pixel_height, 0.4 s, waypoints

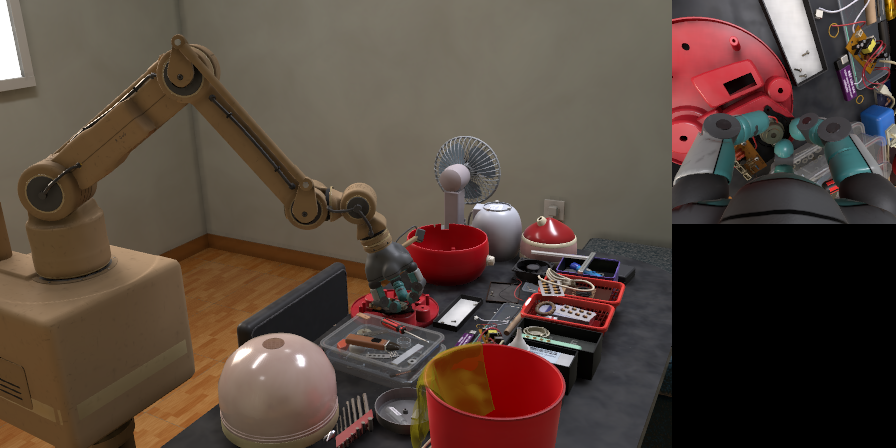R 105 600 1246, 38 92 -9, 4 -11 -99, 27, tips 0 -29 118, 15 9 114, -21 12 117. Camera 665, -2 33 94, 100 5 0

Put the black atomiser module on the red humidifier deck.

R403297064500500500521t500494501i513507505m490506503
